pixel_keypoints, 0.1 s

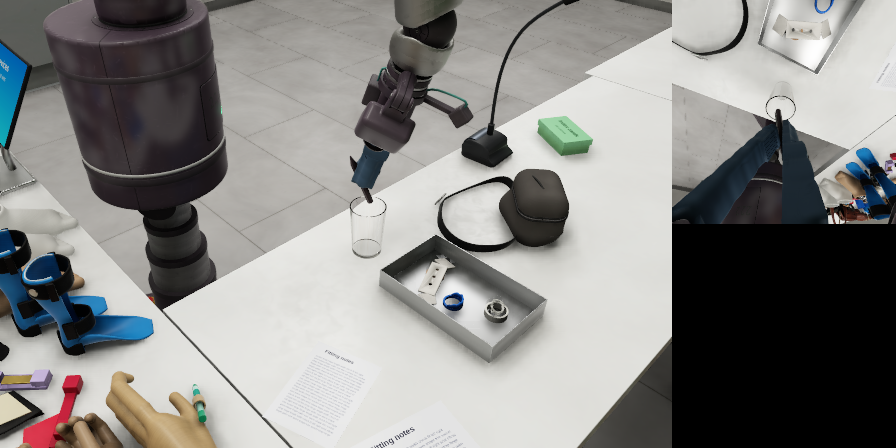R 46 -75 953, -27 66 70, -24 66 -72, 8. Camera 673, 0 -80 -60

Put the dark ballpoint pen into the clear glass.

R551364522528442518526454522
